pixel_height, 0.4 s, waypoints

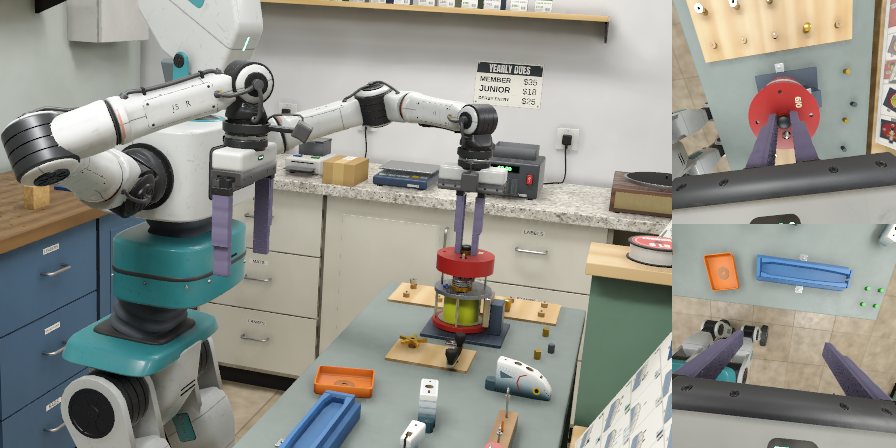R -119 383 1358, 0 100 0, -33 0 -94, 128. L 289 476 1838, 0 100 0, 95 0 -30, 21. Base. Camera 654, 1 23 97, 100 -5 0

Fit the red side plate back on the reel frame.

R242254272501500500500 L464261148500501500489 B500500500
